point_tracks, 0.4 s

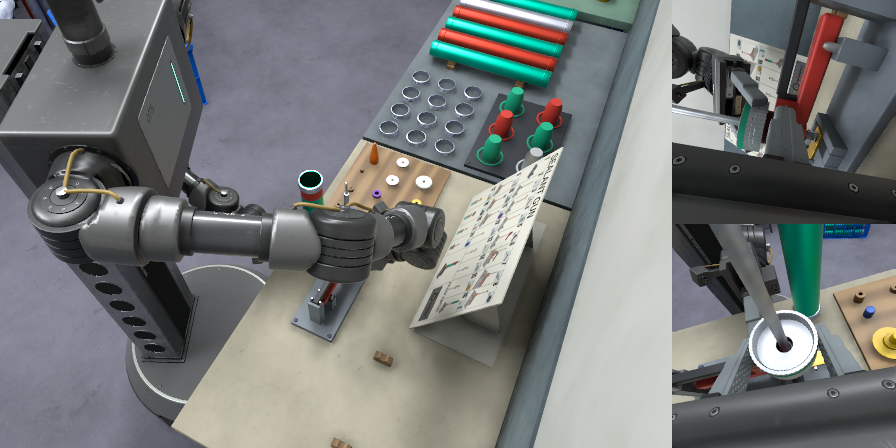R 29 41 1190, -69 0 73, 51 -71 48, 65. L -22 74 1211, 89 36 -28, 2 58 81, 0. Base. Camera 1109, -2 -58 -82
0: (389.0, 243.2, 1.103)
1: (338.2, 255.7, 1.170)
2: (357.3, 228.0, 1.211)
10: (280.1, 236.0, 1.245)
11: (325.7, 257.9, 1.220)
12: (325.3, 253.3, 1.203)
base: (0.000, 0.000, 0.000)

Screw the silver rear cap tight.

0: (371.1, 258.5, 1.085)
1: (330.8, 250.2, 1.180)
2: (361.6, 234.7, 1.202)
10: (280.1, 236.2, 1.245)
11: (325.7, 258.2, 1.219)
12: (325.4, 253.5, 1.203)
